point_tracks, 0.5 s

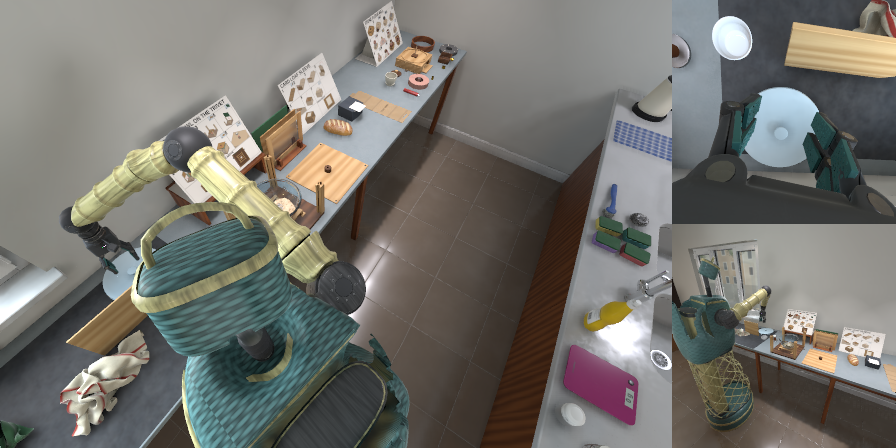R -778 135 1130, 9 64 76, -71 58 -40, 67. Base. Camera 1237, 2 -56 -83
0: (100.4, 240.1, 1.038)
1: (133.9, 252.5, 1.147)
2: (110.4, 267.3, 1.112)
base: (0.000, 0.000, 0.000)

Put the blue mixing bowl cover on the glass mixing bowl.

0: (107.2, 248.9, 1.131)
1: (135.9, 257.3, 1.247)
2: (114.4, 271.0, 1.212)
